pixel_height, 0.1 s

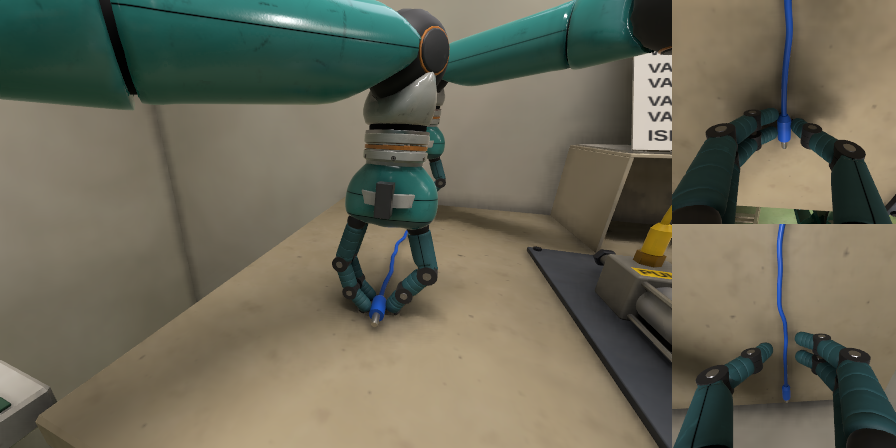R 164 144 558, -1 100 7, -94 -3 34, 24, tips 0 -21 145, 12 20 146, -12 20 147. L 49 180 257, -4 100 -5, 94 2 -35, 13, tips 0 16 146, 12 -14 147, -12 -14 147. Base. Head -25 20. Camera 197, 0 34 94, 100 0 0

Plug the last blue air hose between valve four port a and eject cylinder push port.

R412197053i500500500m500500500 L379297016500500500487t500497500i500505500m500503500 B500500500 E500500
